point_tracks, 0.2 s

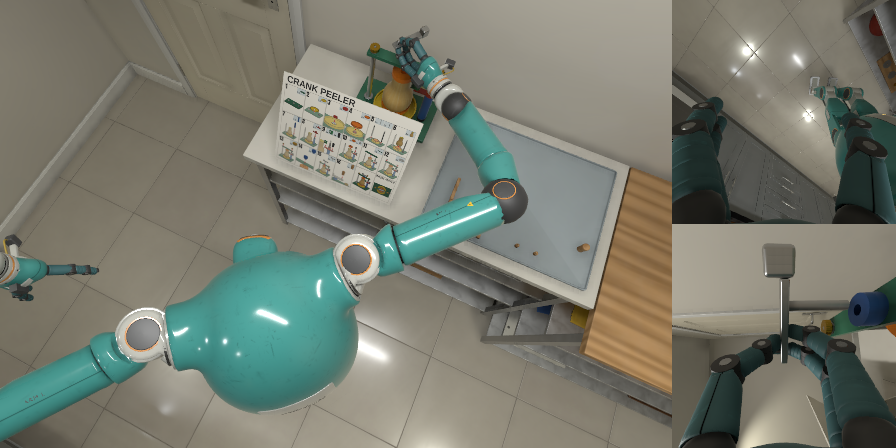R 181 -483 994, -53 -81 26, 1 31 95, 1, tips 0 -10 145, 12 9 146, -12 8 147. L -641 133 853, 0 30 95, 94 -33 10, 126, tips 0 75 145, 12 -74 147, -12 -74 147. Base. Camera 1131, 0 -30 -95
0: (428.6, 75.1, 0.962)
1: (402.7, 40.9, 0.984)
2: (401.4, 47.0, 1.004)
3: (0.000, -0.010, 0.145)
4: (0.012, 0.009, 0.146)
5: (-0.012, 0.008, 0.147)
10: (15.3, 271.5, 0.739)
11: (90.0, 269.9, 0.861)
12: (25.8, 291.6, 0.846)
13: (0.000, 0.075, 0.145)
14: (0.012, -0.074, 0.147)
15: (-0.012, -0.074, 0.147)
base: (0.000, 0.000, 0.000)

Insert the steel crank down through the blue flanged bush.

0: (427.9, 74.8, 0.958)
1: (401.4, 42.2, 0.985)
2: (400.6, 48.0, 1.004)
3: (0.000, 0.016, 0.130)
4: (0.012, -0.016, 0.132)
5: (-0.012, -0.015, 0.135)
10: (15.2, 271.6, 0.739)
11: (89.9, 270.0, 0.861)
12: (25.7, 291.8, 0.846)
